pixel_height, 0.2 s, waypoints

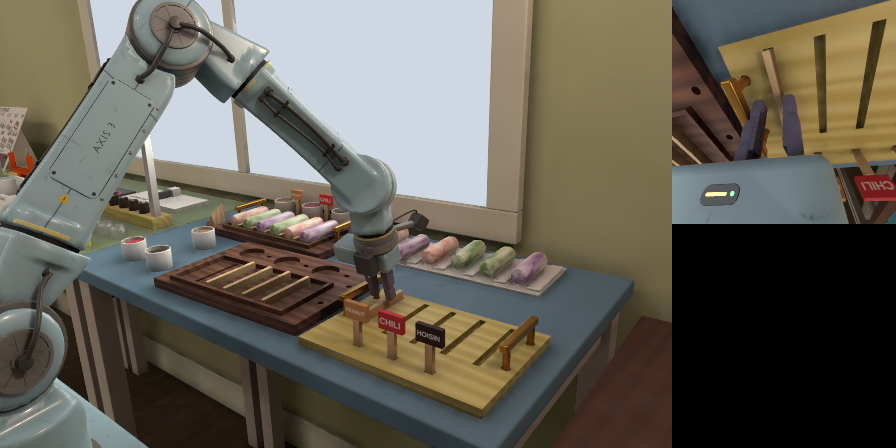R 65 367 824, 17 97 20, 76 0 -65, 20. Base. Camera 415, -1 29 96, 100 5 0

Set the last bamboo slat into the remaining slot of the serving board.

R385297036500500500500 B500500500
